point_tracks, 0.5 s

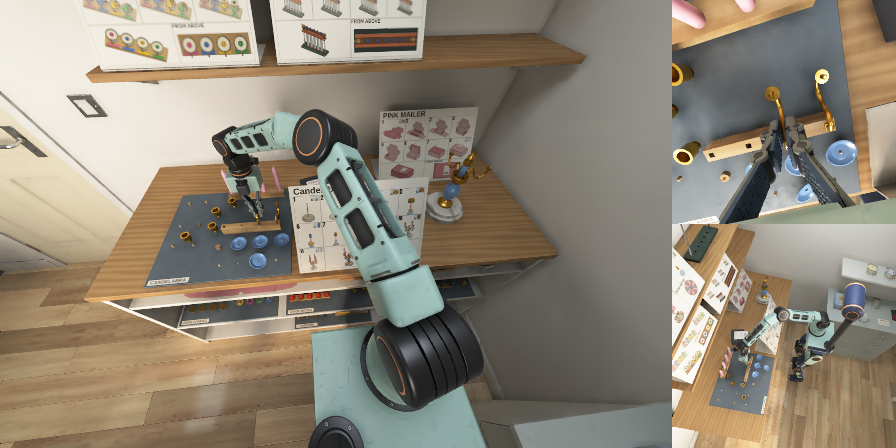R -290 -46 831, 0 64 77, 100 -7 6, 7. Base. Head -7 53. Camera 715, 0 -60 -80
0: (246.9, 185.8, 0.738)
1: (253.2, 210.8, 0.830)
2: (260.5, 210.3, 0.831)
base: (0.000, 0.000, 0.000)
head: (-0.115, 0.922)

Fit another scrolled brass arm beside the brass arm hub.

0: (259.1, 163.2, 0.691)
1: (265.1, 191.5, 0.785)
2: (270.5, 192.3, 0.783)
